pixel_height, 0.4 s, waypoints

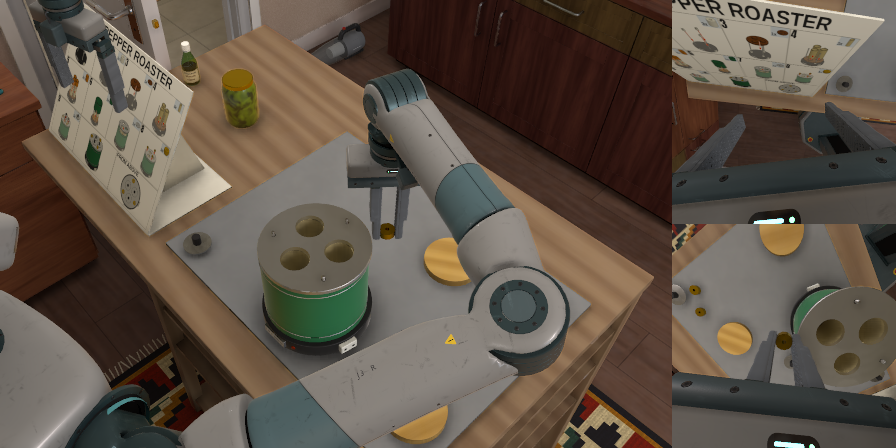R 76 823 716, 1 100 -1, -100 1 -3, 24. L -451 759 998, 0 100 0, 84 0 -54, 128. Base. Camera 1056, -1 75 66, 100 1 0

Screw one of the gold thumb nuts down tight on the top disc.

R346207235500465500488 L091090298500500500500 B500500500
